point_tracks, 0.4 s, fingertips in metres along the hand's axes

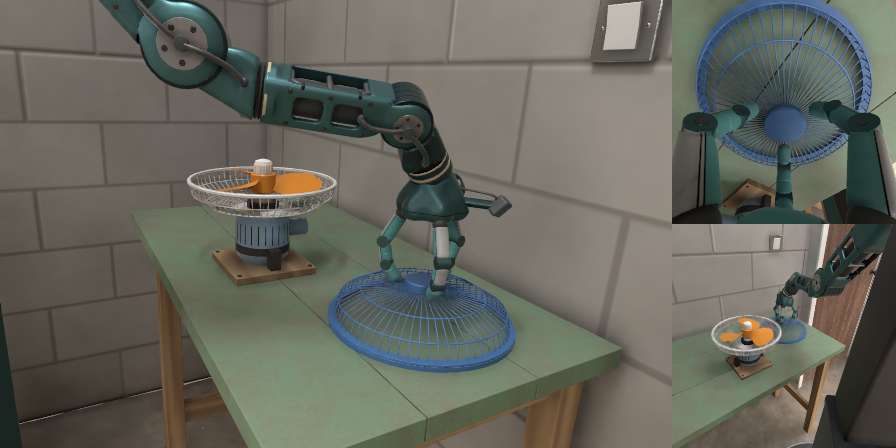R 128 78 715, -5 96 27, -79 13 -60, 68, tips 0 -42 152, 36 21 152, -37 21 153. Base. Camera 336, 5 -96 -28
0: (431.4, 196.2, 0.683)
1: (442.7, 271.1, 0.742)
2: (401.5, 282.9, 0.689)
3 thumb: (0.000, -0.042, 0.152)
4 index: (0.036, 0.021, 0.152)
5 middle: (-0.037, 0.021, 0.153)
base: (0.000, 0.000, 0.000)

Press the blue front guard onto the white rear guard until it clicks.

0: (431.1, 196.8, 0.683)
1: (440.7, 272.1, 0.739)
2: (403.8, 282.8, 0.692)
3 thumb: (0.000, -0.037, 0.152)
4 index: (0.032, 0.019, 0.152)
5 middle: (-0.033, 0.018, 0.153)
